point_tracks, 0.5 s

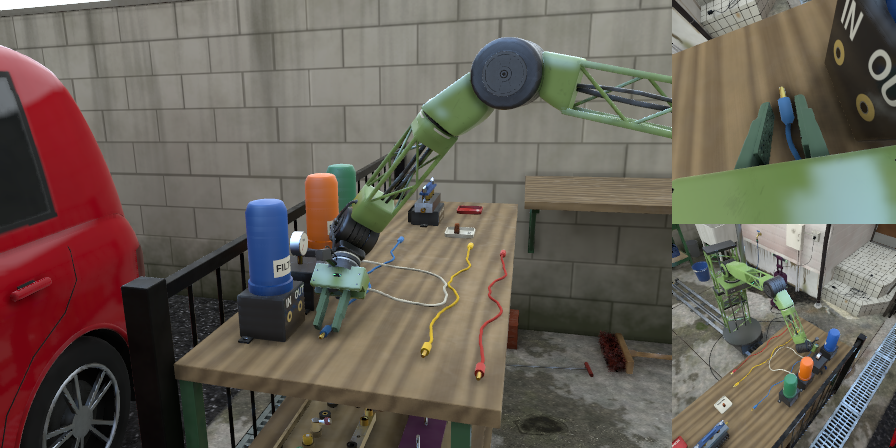R -21 210 1127, -26 80 -54, -93 -6 36, 28. Base. Camera 492, -3 -97 -24
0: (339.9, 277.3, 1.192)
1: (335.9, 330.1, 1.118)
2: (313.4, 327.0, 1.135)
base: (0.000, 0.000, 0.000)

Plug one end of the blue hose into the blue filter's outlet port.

0: (340.2, 280.6, 1.193)
1: (329.6, 332.6, 1.124)
2: (320.2, 331.3, 1.132)
